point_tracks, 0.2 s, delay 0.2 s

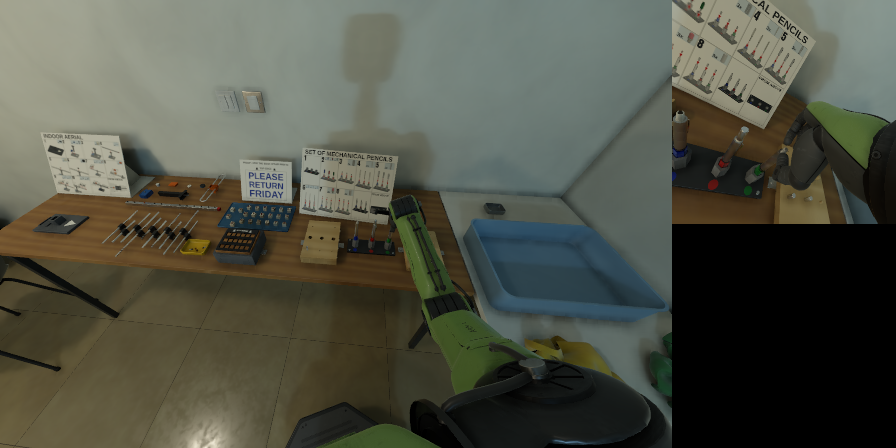R 214 6 836, 3 65 76, 34 -72 60, 7, tips 18 31 106, 18 63 108, 7 44 74, -10 40 66. Base. Head -17 45. Camera 737, 0 -70 -71
0: (398.6, 201.5, 0.744)
1: (391.8, 227.2, 0.828)
2: (393.1, 222.0, 0.844)
3: (0.018, 0.031, 0.106)
4: (0.018, 0.063, 0.108)
5: (0.007, 0.044, 0.074)
6: (-0.010, 0.040, 0.066)
base: (0.000, 0.000, 0.000)
head: (-0.293, 0.791)

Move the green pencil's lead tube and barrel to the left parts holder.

0: (398.6, 201.5, 0.744)
1: (392.0, 226.6, 0.830)
2: (393.0, 222.6, 0.842)
3: (0.018, 0.036, 0.107)
4: (0.019, 0.054, 0.108)
